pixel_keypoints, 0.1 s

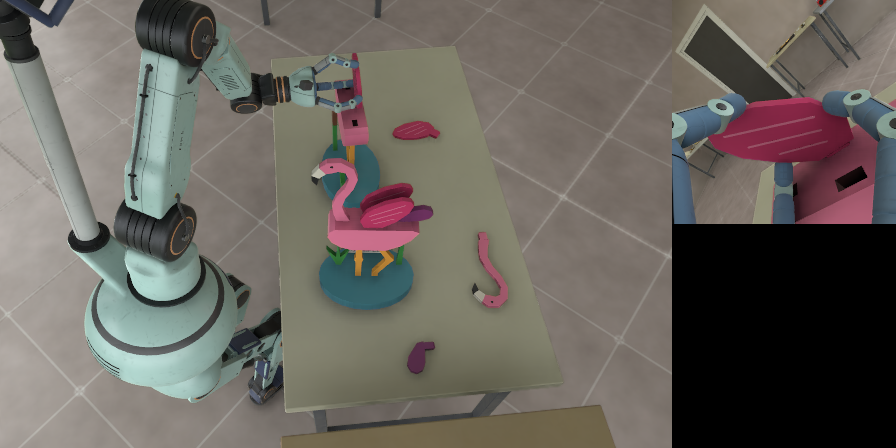R 41 -328 1255, 99 -12 7, 4 74 67, 72, tips 0 -43 146, 39 20 146, -39 22 146. Base. Camera 1201, -1 -54 -84

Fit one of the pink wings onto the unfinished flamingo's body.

R466299504517268509517313501t499509499i481499496m521491495 B500500500
